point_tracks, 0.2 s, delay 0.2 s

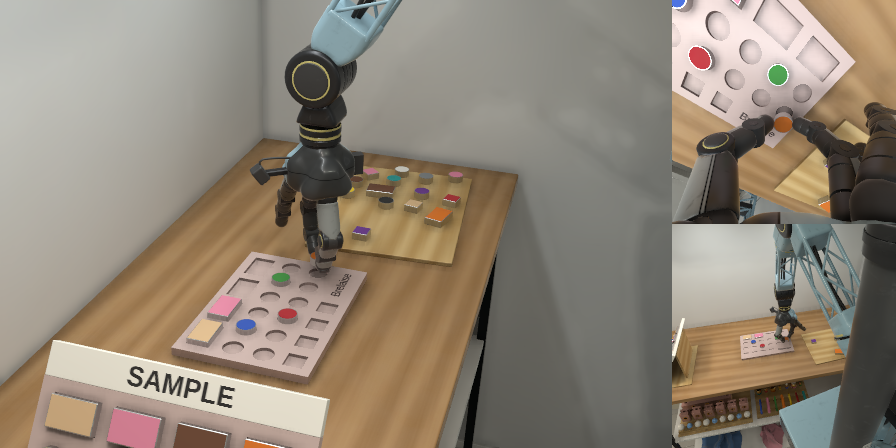R -26 38 1323, -2 89 46, -30 -44 85, 24, tips 0 -26 176, 30 109 168, 0 21 178, -30 113 167. Camera 694, 3 -89 -46
0: (318.7, 176.1, 1.268)
1: (321.7, 255.2, 1.305)
2: (313.6, 241.7, 1.342)
3: (0.000, -0.026, 0.176)
4: (0.030, 0.109, 0.168)
5: (0.000, 0.021, 0.178)
6: (-0.030, 0.113, 0.167)

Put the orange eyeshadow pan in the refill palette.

0: (317.9, 181.7, 1.273)
1: (319.3, 258.2, 1.316)
2: (313.9, 249.1, 1.340)
3: (0.000, -0.021, 0.175)
4: (0.030, 0.110, 0.167)
5: (0.000, 0.015, 0.177)
6: (-0.030, 0.116, 0.164)
